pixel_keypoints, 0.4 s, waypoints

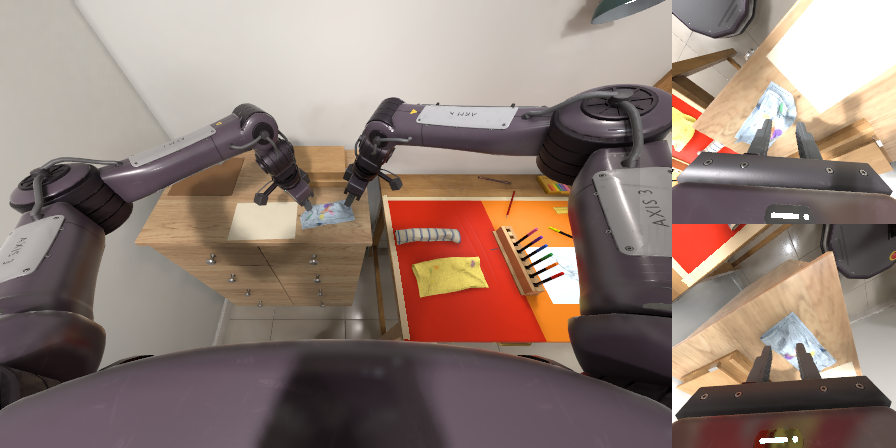R 46 -80 690, -23 45 86, -41 76 -51, 34. L -97 -64 678, 18 40 90, -68 -61 41, 34. Base. Head 0 56. Camera 1509, 0 -56 -83

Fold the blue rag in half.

R525422506514452501509467507 L449439488457462495472482486 B500500500 E499500
